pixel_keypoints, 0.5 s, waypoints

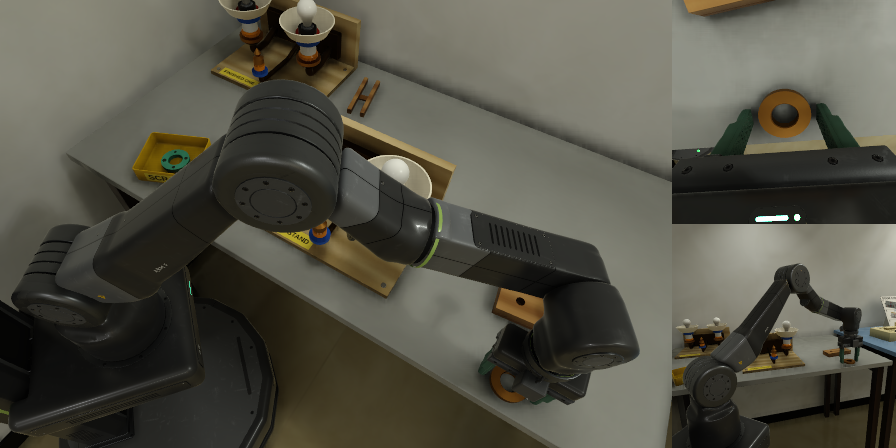R 266 239 626, -2 57 82, 85 44 -28, 71. Camera 661, 2 -56 -83

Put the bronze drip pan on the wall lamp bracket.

R714690467655709468701747477
